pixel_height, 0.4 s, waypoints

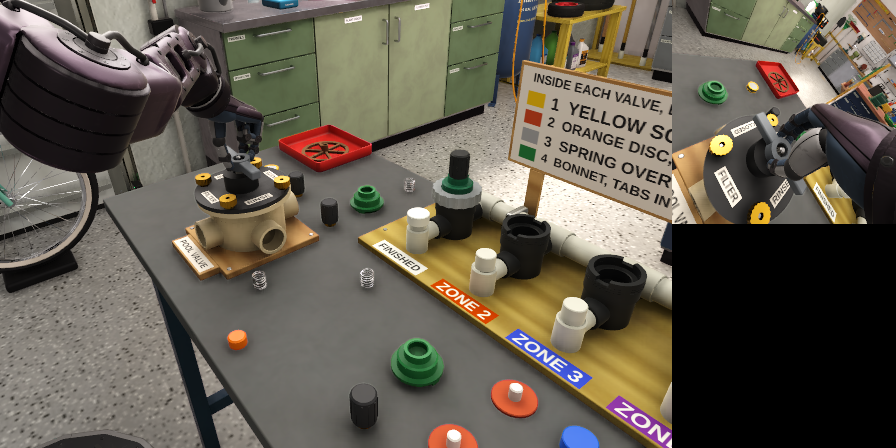R -169 323 723, 0 100 0, 51 0 86, 26, tips 12 19 104, 20 57 105, 5 59 105, -9 35 47, -18 35 42. Base. Camera 471, -2 53 85, 100 5 0

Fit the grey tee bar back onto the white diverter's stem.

R238162140500500500485t501518496i499491498m500491497r500499501l500500500 B500500500
